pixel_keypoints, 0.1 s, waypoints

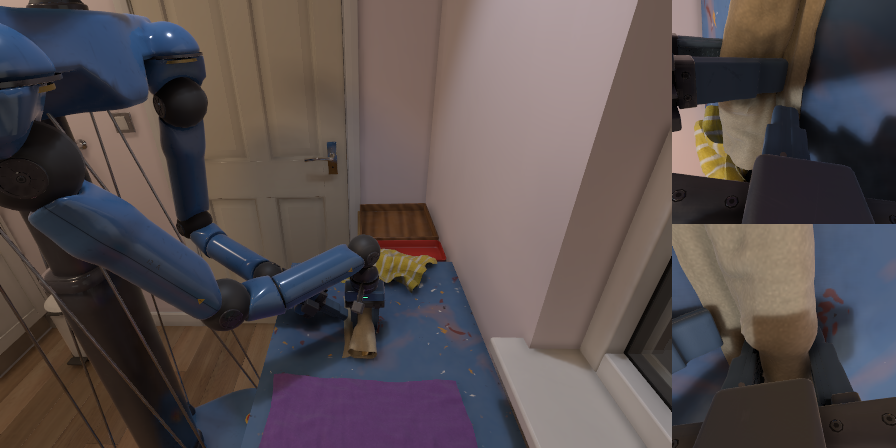R 75 256 910, 5 87 49, 100 -2 -7, 41. L 18 240 940, 85 47 22, -52 73 44, 0. Base. Camera 1504, -5 -87 -48

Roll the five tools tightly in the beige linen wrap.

R527591500517646500537646500 L466613471 B500500500
